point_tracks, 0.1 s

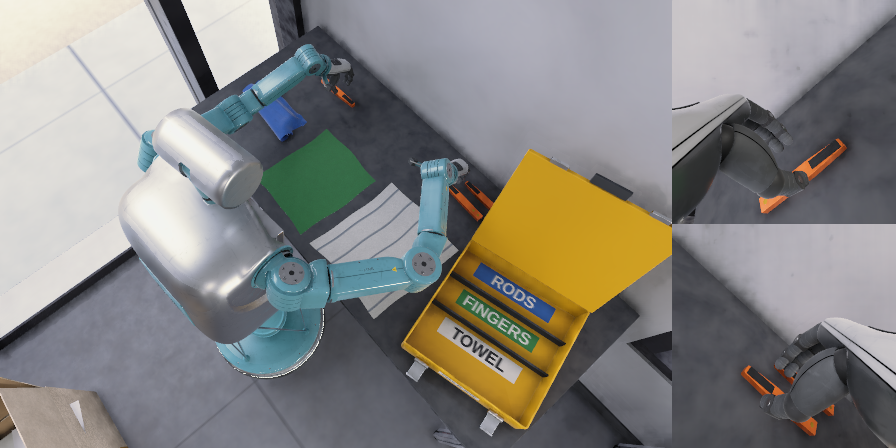R 348 -126 1411, 6 41 91, 79 -58 21, 35, tips 15 22 124, 21 72 125, 4 72 125. L 18 -471 1575, 6 38 92, -74 64 -21, 38, tips 15 -21 124, 21 -73 126, 4 -73 126. Base. Camera 1339, -4 -39 -92
0: (456.2, 160.8, 1.301)
1: (442.4, 186.8, 1.405)
2: (455.8, 176.7, 1.416)
3: (0.015, 0.022, 0.124)
4: (0.021, 0.072, 0.125)
5: (0.004, 0.072, 0.125)
10: (338.6, 60.0, 1.464)
11: (334.1, 89.6, 1.568)
12: (346.6, 79.9, 1.581)
13: (0.015, -0.021, 0.124)
14: (0.021, -0.073, 0.126)
15: (0.004, -0.073, 0.126)
base: (0.000, 0.000, 0.000)

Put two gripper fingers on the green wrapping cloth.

0: (464.4, 167.3, 1.305)
1: (450.4, 193.0, 1.408)
2: (463.7, 182.9, 1.419)
4: (0.021, 0.071, 0.125)
10: (336.3, 59.7, 1.477)
11: (332.0, 89.1, 1.582)
12: (344.3, 79.4, 1.594)
